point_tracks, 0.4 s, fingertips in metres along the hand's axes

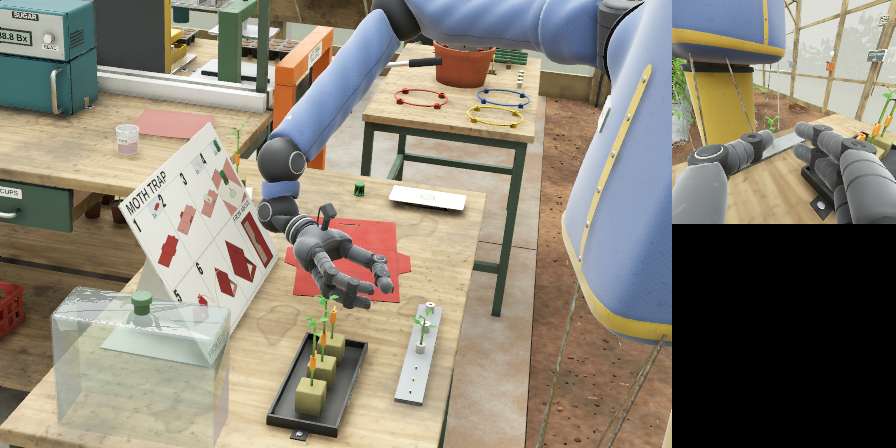R 63 110 1639, 65 50 -58, -74 24 -62, 25, tips 0 -25 177, 15 23 178, -15 23 178. Base. Camera 879, 7 -91 -42
0: (326.5, 251.2, 1.709)
1: (381.3, 283.8, 1.653)
2: (362.1, 291.4, 1.625)
3 thumb: (0.000, -0.025, 0.177)
4 index: (0.015, 0.023, 0.178)
5 middle: (-0.015, 0.023, 0.178)
base: (0.000, 0.000, 0.000)

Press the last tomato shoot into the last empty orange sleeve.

0: (336.3, 275.3, 1.713)
1: (395.0, 306.1, 1.668)
2: (378.4, 315.2, 1.637)
5 middle: (-0.015, 0.023, 0.177)
